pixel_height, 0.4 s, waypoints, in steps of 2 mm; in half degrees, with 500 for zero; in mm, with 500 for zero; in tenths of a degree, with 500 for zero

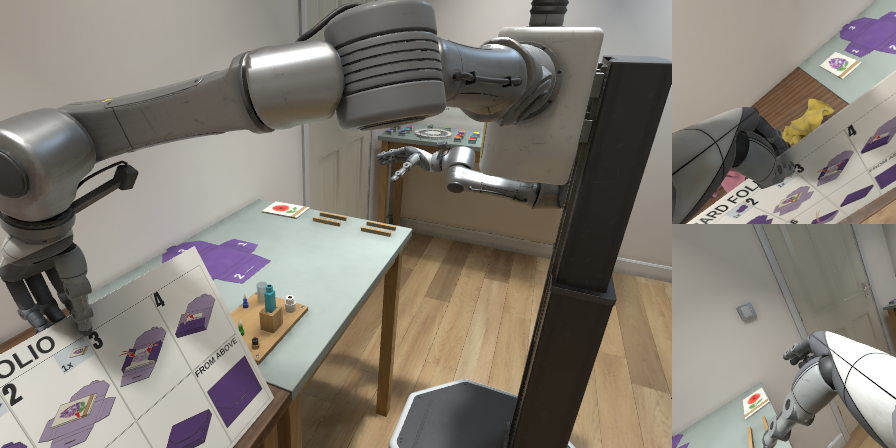R 171 412 1359, -91 41 -13, -25 -27 93, 104, tips 9 -10 133, 25 112 135, 7 113 135, -11 113 131. L -320 342 441, 25 96 -13, 83 -28 -47, 0, tips 17 -43 133, 25 -56 135, 7 -57 135, -11 -57 131. Base. Camera 1398, 0 41 91, 100 -1 0

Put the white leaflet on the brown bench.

R387166493500500500500 L076327525499500499500t499482493i498510496m499505497r500502499 B500500500
